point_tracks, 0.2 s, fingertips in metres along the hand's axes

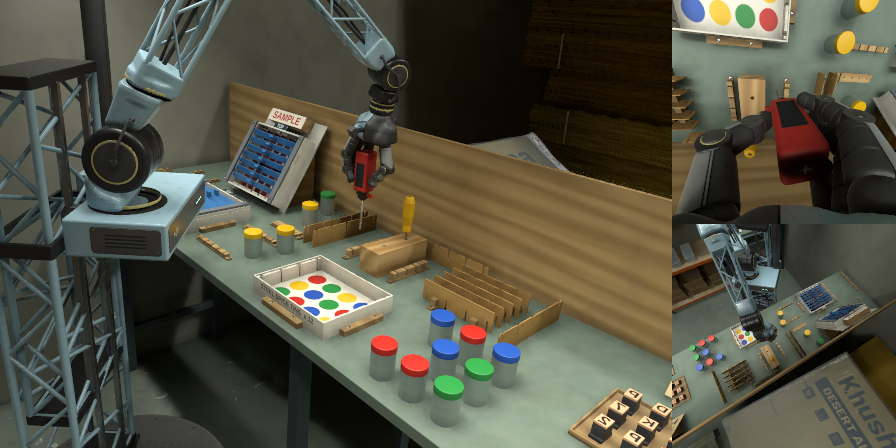R 80 -124 1460, -17 86 49, -65 -47 60, 36, tips 0 -26 174, 30 25 179, 0 34 179, -30 -2 174. Base. Camera 672, 6 -93 -37
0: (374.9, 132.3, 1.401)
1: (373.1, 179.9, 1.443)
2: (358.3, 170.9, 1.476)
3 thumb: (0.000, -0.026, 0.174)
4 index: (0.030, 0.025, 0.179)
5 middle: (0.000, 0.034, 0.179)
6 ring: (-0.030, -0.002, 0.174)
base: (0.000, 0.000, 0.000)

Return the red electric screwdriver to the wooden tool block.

0: (393.6, 134.8, 1.390)
1: (389.6, 181.5, 1.436)
2: (379.3, 174.7, 1.463)
3 thumb: (0.000, -0.006, 0.167)
4 index: (0.030, 0.010, 0.174)
5 middle: (0.000, 0.015, 0.174)
